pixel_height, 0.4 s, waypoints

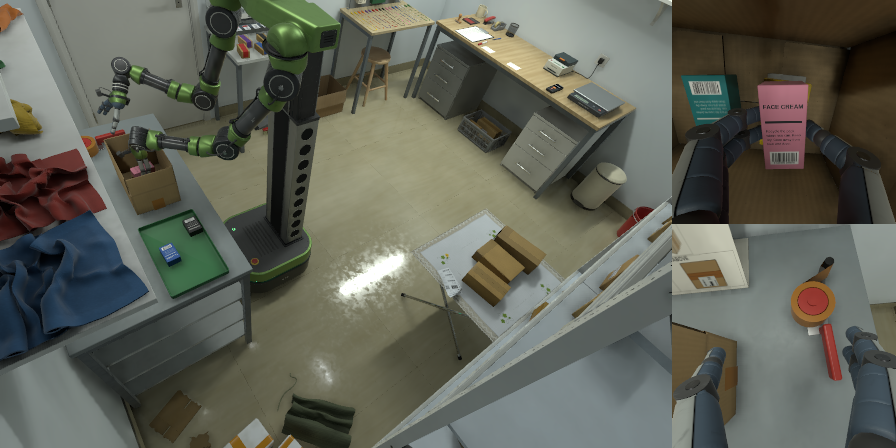R -826 1142 1365, -47 82 -34, -59 0 81, 126, tips 0 -75 145, 12 74 146, -12 74 147. L -658 1259 1211, -6 100 -4, -59 0 81, 38, tips 0 27 145, 12 -28 146, -12 -26 146. Base. Camera 1333, 13 77 62, 99 -16 0

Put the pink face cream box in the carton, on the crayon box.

R107120191500500500500t500499500i500499500m500500500 L142168073500500500510t500506500i500495500m500495500 B500500500
